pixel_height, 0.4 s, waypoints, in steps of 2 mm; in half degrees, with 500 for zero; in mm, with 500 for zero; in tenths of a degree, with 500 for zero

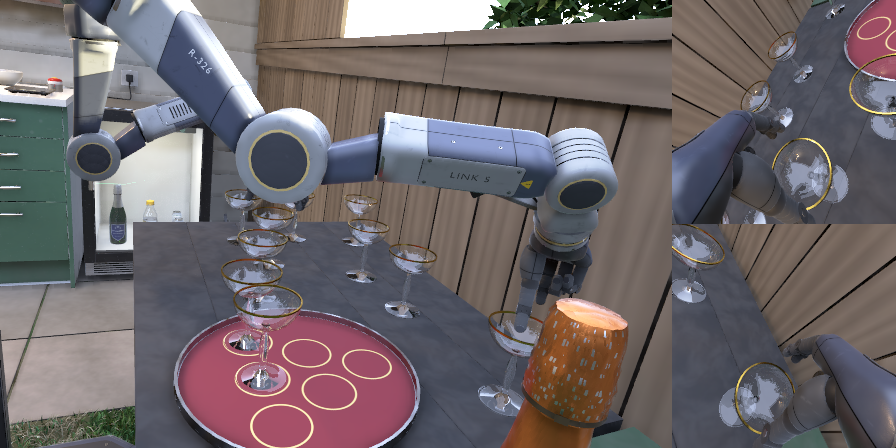R 302 266 579, 0 100 0, 51 0 86, 96, tips 15 -12 123, 24 106 124, 6 106 125, -10 40 66, -22 39 60. L -101 267 984, 0 100 1, -98 0 21, 96, tips 16 12 123, 24 -106 124, 6 -106 125, -10 -40 66, -22 -39 60. Base. Camera 1141, 4 30 95, 99 -13 0

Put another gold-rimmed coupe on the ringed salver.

R528307438t500500500i500501500m500500500r500500500l500500500 L273214420499500500499t500501500i500500500m500500500r500500500l500500500 B500500500
